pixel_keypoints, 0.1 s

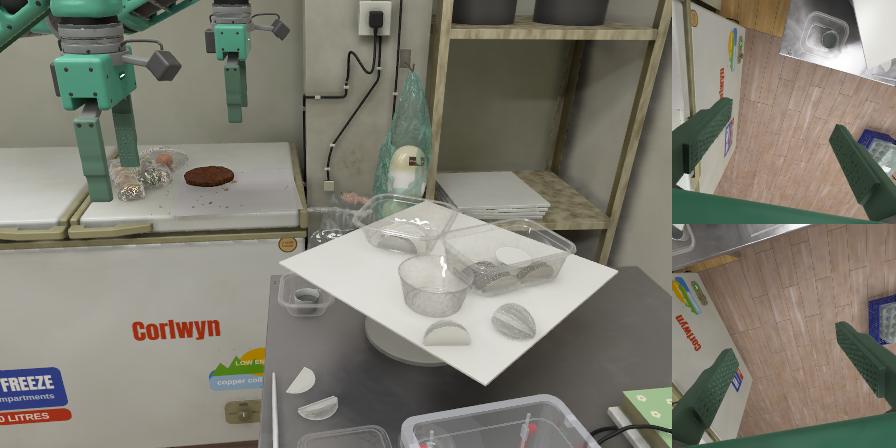R -262 -61 646, -1 90 43, 7 43 -90, 104. L -171 -205 950, -1 90 43, 7 43 -90, 104. Base. Camera 1424, 1 -90 -43

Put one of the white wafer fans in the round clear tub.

R263268500 L397217500 B499495508
